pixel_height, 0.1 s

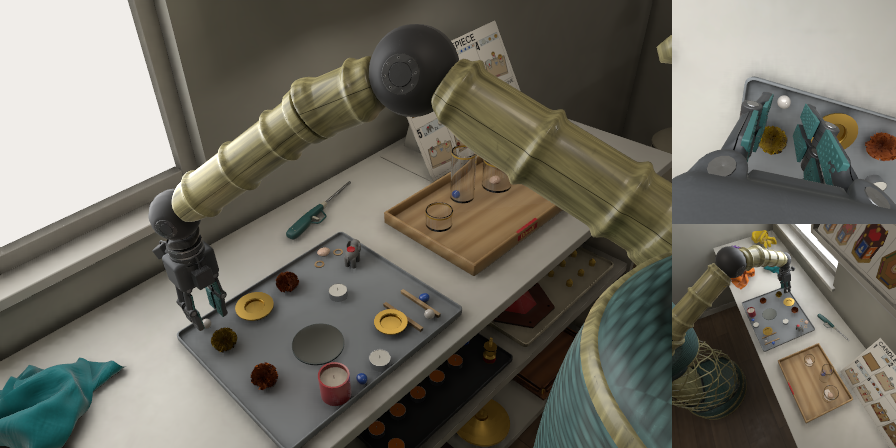R -322 817 819, 1 100 0, 75 0 66, 39. Base. Camera 876, -5 61 79, 100 8 0

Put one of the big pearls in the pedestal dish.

R205312051 B500500500
